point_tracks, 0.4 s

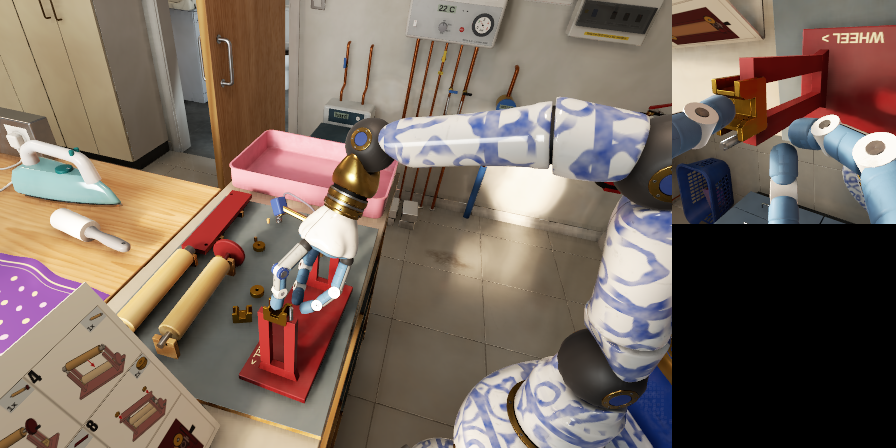R -54 115 579, -42 89 17, 64 15 75, 27, tips 0 -42 147, 10 6 146, -10 5 147. Base. Camera 621, 8 -80 -60
0: (332.0, 228.2, 0.558)
1: (287.4, 299.1, 0.561)
2: (309.7, 299.3, 0.596)
3: (0.000, -0.042, 0.147)
4: (0.010, 0.006, 0.146)
5: (-0.010, 0.005, 0.147)
base: (0.000, 0.000, 0.000)

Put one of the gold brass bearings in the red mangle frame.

0: (330.4, 238.0, 0.572)
1: (287.3, 307.4, 0.575)
2: (308.9, 307.1, 0.609)
3: (0.000, -0.040, 0.147)
5: (-0.009, 0.005, 0.147)
